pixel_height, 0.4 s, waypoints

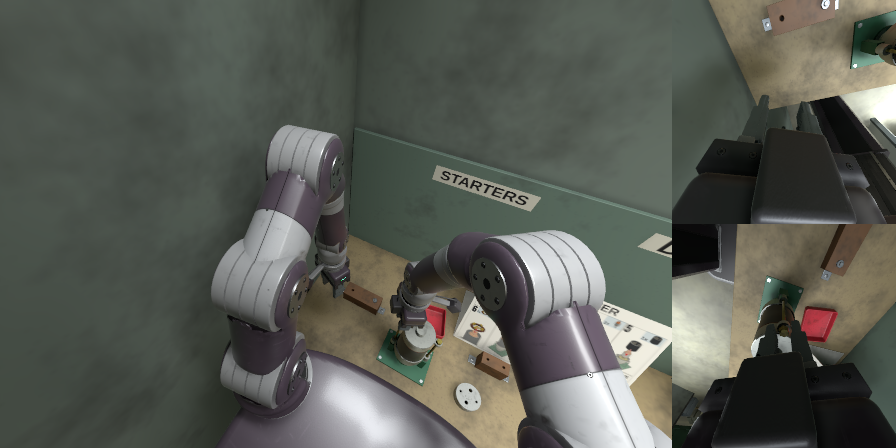R 176 702 277, 0 100 0, 2 0 100, 22. L -10 706 378, 0 100 -1, 58 0 -81, 42. Base. Camera 927, 0 75 66, 100 0 0

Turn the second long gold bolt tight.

R402320226500500500478 L331285222 B500500500
